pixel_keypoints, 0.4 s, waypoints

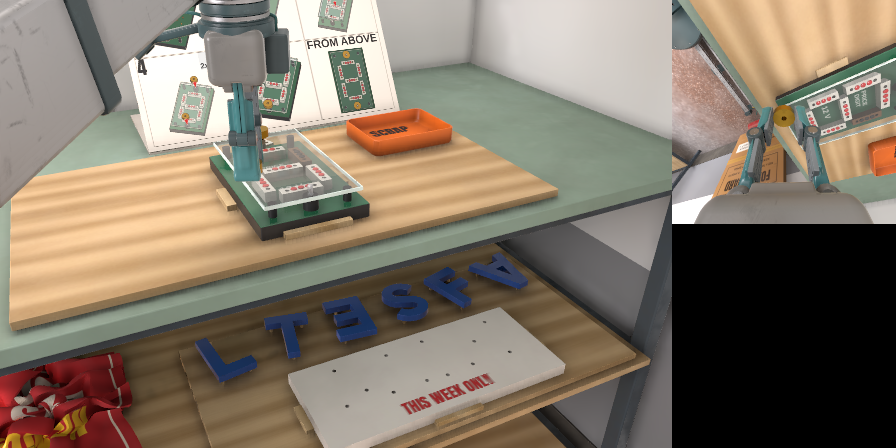R -89 -67 631, 1 87 49, -2 -49 87, 27. Base. Camera 347, -1 -88 -48

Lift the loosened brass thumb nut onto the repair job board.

R357299506358479518385460493 B500500500
